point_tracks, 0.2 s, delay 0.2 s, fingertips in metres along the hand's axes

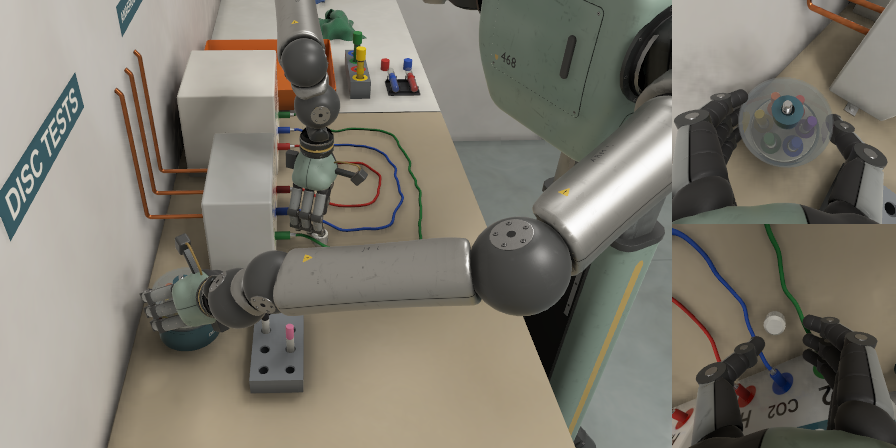R -38 -13 1187, -3 79 61, -35 56 -75, 44, tips 0 -32 145, 23 30 147, 0 30 147, -23 30 147. L -241 112 999, -51 8 86, 79 -35 50, 94, tips 0 59 145, 23 -48 147, 0 -53 146, -23 -51 146. Base. Camera 790, 2 -79 -62
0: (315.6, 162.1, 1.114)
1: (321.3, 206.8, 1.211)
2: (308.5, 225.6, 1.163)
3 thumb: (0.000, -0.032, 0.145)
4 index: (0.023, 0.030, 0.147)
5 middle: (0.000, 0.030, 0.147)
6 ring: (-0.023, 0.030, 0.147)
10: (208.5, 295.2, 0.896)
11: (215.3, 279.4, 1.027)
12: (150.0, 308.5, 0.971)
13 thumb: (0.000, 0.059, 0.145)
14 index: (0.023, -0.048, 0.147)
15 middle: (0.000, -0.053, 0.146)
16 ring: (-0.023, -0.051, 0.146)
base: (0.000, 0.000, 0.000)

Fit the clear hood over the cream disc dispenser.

0: (320.1, 172.3, 1.140)
1: (325.4, 215.1, 1.238)
2: (313.0, 234.0, 1.190)
10: (208.9, 294.7, 0.897)
11: (216.5, 278.8, 1.029)
12: (149.4, 308.6, 0.971)
13 thumb: (0.000, 0.061, 0.145)
14 index: (0.023, -0.050, 0.146)
15 middle: (0.000, -0.054, 0.146)
16 ring: (-0.023, -0.053, 0.146)
